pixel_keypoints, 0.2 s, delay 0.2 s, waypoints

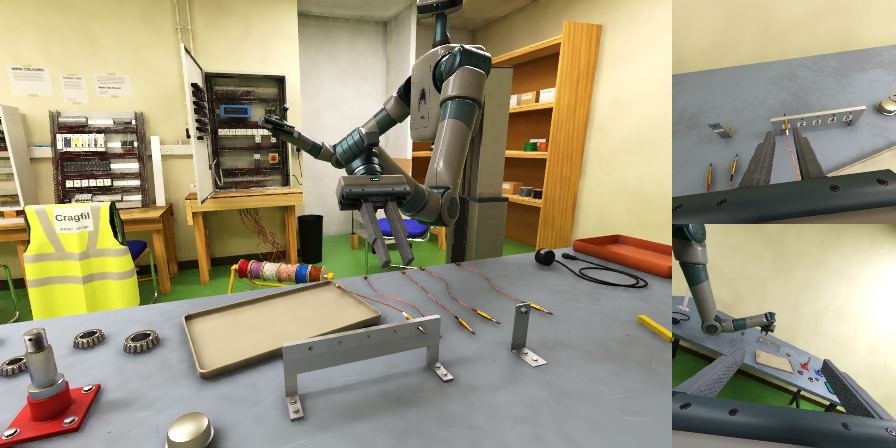R -207 -356 1264, 23 31 -92, -92 -24 -31, 128. L 98 55 554, 21 81 -55, -96 6 -29, 30. Camera 327, -2 -97 -23

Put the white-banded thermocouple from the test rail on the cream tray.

R442355500 L541481481548573484576567485
